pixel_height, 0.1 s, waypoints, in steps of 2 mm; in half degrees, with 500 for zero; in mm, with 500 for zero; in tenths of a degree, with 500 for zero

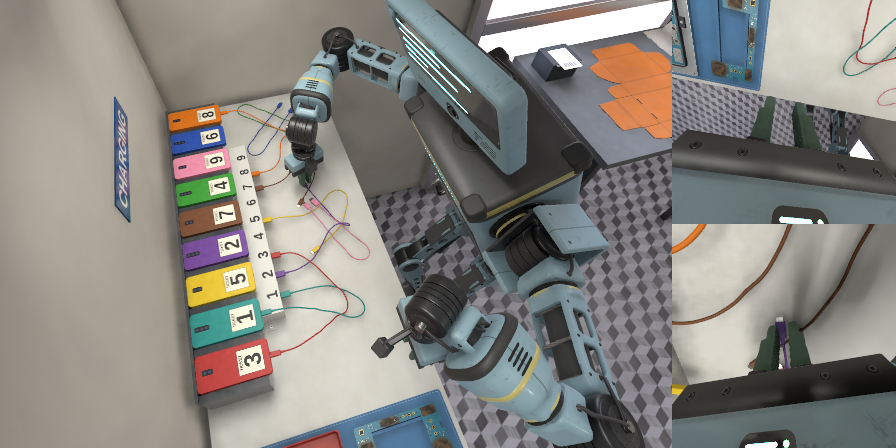R -97 989 776, -3 100 -4, 77 5 63, 13. L 145 765 201, -1 100 -2, -27 2 96, 23. Base. Camera 1857, 0 85 53, 100 0 0

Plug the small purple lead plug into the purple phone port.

R304181430501500498501 L410345546499500501500 B500500500
